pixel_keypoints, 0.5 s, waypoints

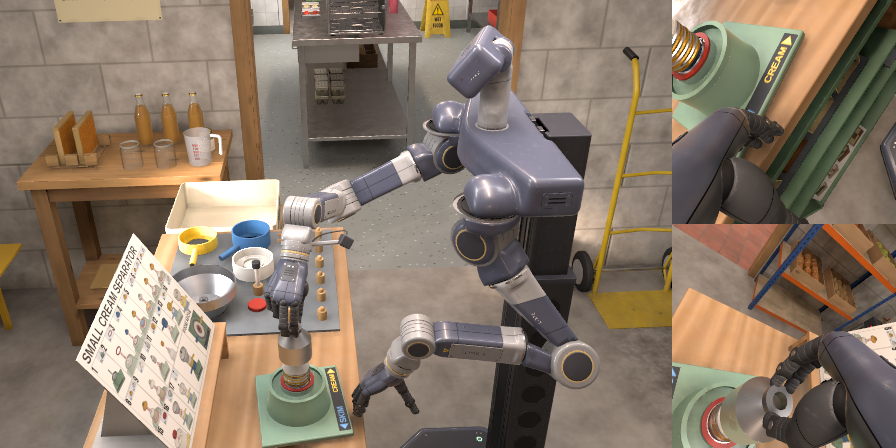R -87 212 1387, -2 89 46, -24 44 -86, 24, tips 16 26 124, 24 64 126, 7 66 125, -10 43 56, -22 42 51. L 114 396 1447, 25 87 42, 89 -4 -45, 96, tips 15 12 123, 21 -106 124, 4 -106 125, -13 -107 122, -28 -104 102. Base. Camera 1093, -2 -87 -49

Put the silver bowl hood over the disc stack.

R459609519461674514456686523t502520494i498489497m500490496r500500500l500500500 L539706500576774500527767500 B500500500
